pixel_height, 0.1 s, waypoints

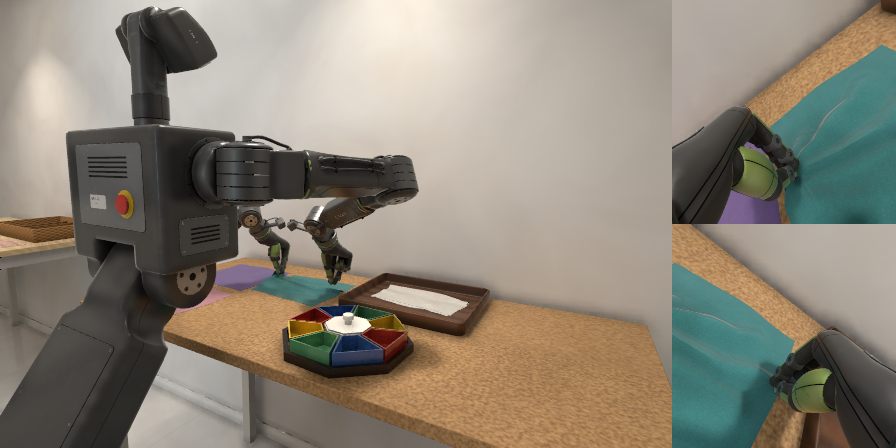R -10 338 1156, -3 100 4, 51 -2 86, 0, tips 15 47 123, 23 52 126, 5 47 123, -10 41 59, -21 41 53. L -176 338 1267, 6 100 -1, -53 2 -85, 0, tips 16 -37 123, 22 -44 123, 6 -46 125, -10 -43 56, -22 -41 51. Base. Camera 386, 0 14 99, 100 -1 0

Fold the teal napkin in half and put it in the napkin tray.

R331278052501500499500t500501499i500497499m501502501r500501498l500501498 L280268052499500501500t504468485i496511493m498517489r500500500l501501501 B500501500
